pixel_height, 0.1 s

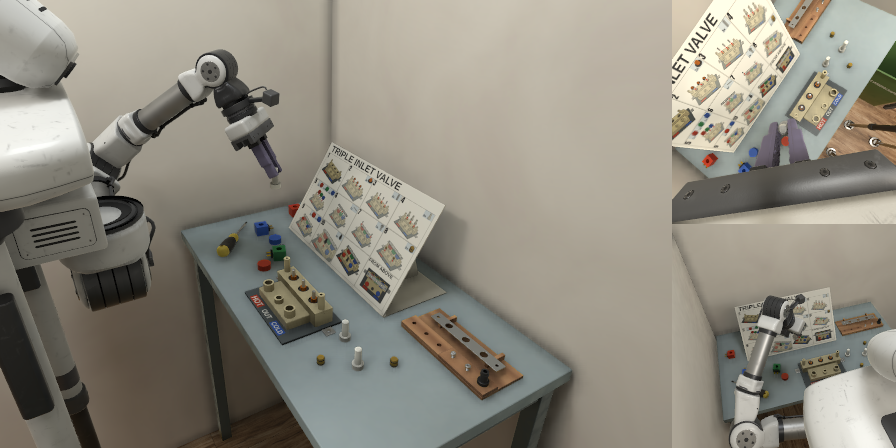R -125 376 945, 45 89 -10, -23 1 -97, 12. Base. Camera 646, 1 47 88, 100 -1 0

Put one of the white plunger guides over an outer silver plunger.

R279191237499518500495 B500500500
